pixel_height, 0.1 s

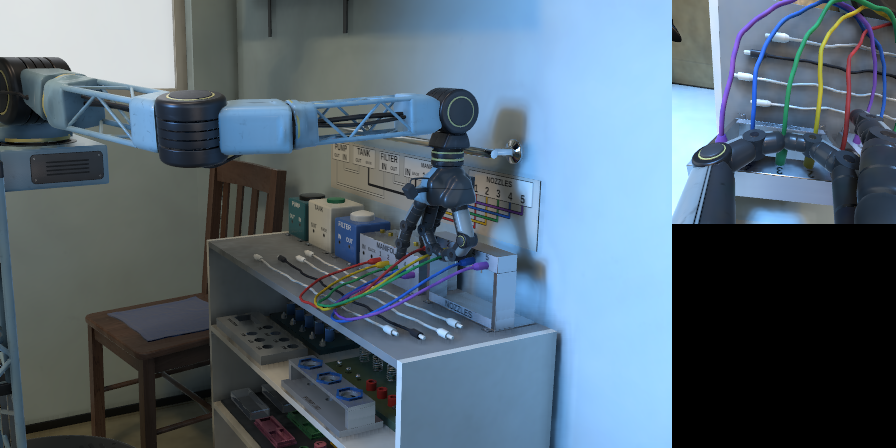R 206 372 1434, 0 100 -1, -55 0 84, 0, tips 0 -10 158, 30 94 176, 0 7 160, -30 97 175. Camera 491, 0 21 98, 100 0 0

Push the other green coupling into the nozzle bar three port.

R448256120500500500501t500518487i500499501m500471477r500498500
